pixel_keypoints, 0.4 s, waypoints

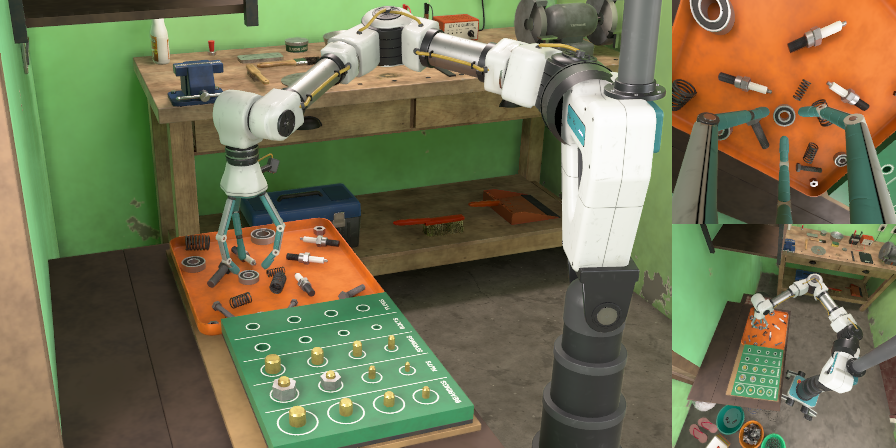R -166 71 1706, 1 91 41, 39 38 -84, 51, tips 0 -32 199, 27 16 199, -28 16 199. Base. Camera 825, -1 -91 -41

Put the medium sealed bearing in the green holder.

R410488507406561508418587505t500500500i500500500m500500500 B500500500
